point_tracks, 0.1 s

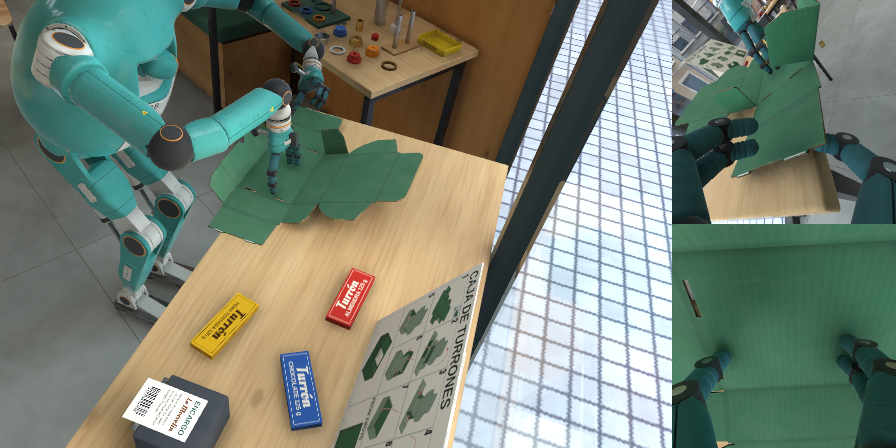R -137 -132 1451, 1 73 69, 35 -65 68, 111, tips 0 -64 146, 12 64 147, -12 63 146. L -84 -337 1649, -5 90 -43, -71 27 65, 47, tips 0 33 130, 12 -31 131, -12 -31 131. Base. Camera 959, 10 -70 -70
0: (279.0, 134.3, 1.369)
1: (272.1, 187.7, 1.406)
2: (292.7, 158.5, 1.495)
3: (0.000, -0.064, 0.146)
4: (0.012, 0.064, 0.147)
5: (-0.012, 0.063, 0.146)
10: (309.9, 77.9, 1.700)
11: (299.4, 114.2, 1.671)
12: (314.5, 105.2, 1.627)
13: (0.000, 0.033, 0.130)
14: (0.012, -0.031, 0.131)
15: (-0.012, -0.031, 0.131)
base: (0.000, 0.000, 0.000)

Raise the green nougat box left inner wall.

0: (278.1, 138.1, 1.379)
1: (271.8, 189.4, 1.420)
2: (289.9, 164.2, 1.501)
3: (0.000, -0.060, 0.147)
4: (0.012, 0.055, 0.149)
5: (-0.012, 0.063, 0.147)
10: (311.6, 70.4, 1.676)
11: (300.7, 106.6, 1.643)
12: (315.2, 96.5, 1.598)
13: (0.000, 0.032, 0.130)
14: (0.012, -0.032, 0.131)
15: (-0.012, -0.032, 0.131)
